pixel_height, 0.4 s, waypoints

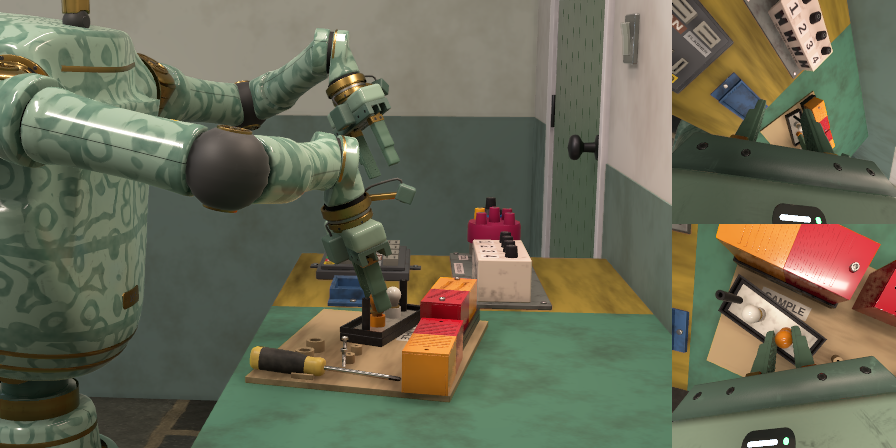R 59 354 1393, 31 94 12, 36 0 -93, 22. L 76 196 1674, 41 87 -27, 48 -46 -75, 50. Base. Camera 414, 0 17 98, 100 0 0

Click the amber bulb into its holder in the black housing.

R377310042500500500490 L381163218 B500500500
